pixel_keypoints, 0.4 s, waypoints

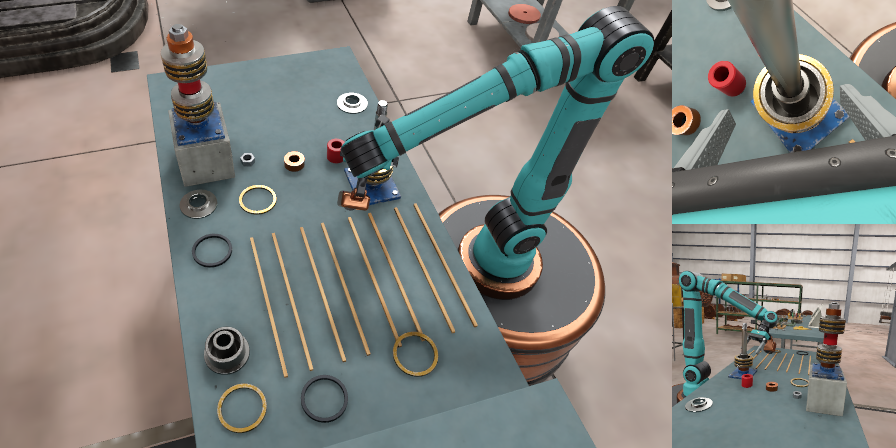R 89 -170 1376, 12 -10 99, 97 20 -10, 110. Camera 1111, 4 -62 -79

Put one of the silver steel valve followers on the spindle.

R489367509478366512524390500
